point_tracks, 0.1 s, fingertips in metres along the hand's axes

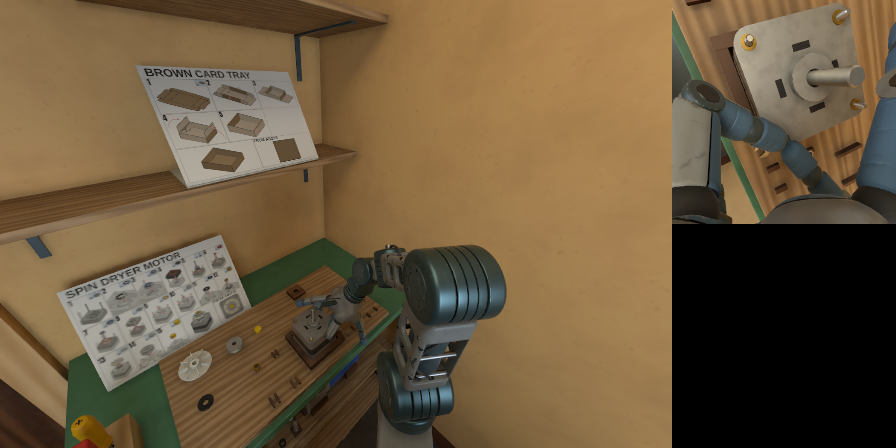R -17 306 732, -39 73 57, 31 -48 82, 2, tips 0 -10 127, 114 0 146, 0 11 127, -114 0 147. Base. Camera 731, 0 -87 -50
0: (345.7, 301.3, 0.664)
1: (328.4, 325.3, 0.723)
2: (330.8, 319.5, 0.741)
3 thumb: (0.000, -0.010, 0.127)
4 index: (0.114, 0.000, 0.146)
5 middle: (0.000, 0.011, 0.127)
6 ring: (-0.114, 0.000, 0.147)
base: (0.000, 0.000, 0.000)

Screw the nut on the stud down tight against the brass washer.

0: (344.4, 303.8, 0.656)
1: (328.0, 324.6, 0.725)
2: (331.4, 319.7, 0.740)
3 thumb: (0.000, -0.006, 0.123)
4 index: (0.107, 0.000, 0.150)
5 middle: (0.000, 0.005, 0.122)
6 ring: (-0.109, 0.000, 0.149)
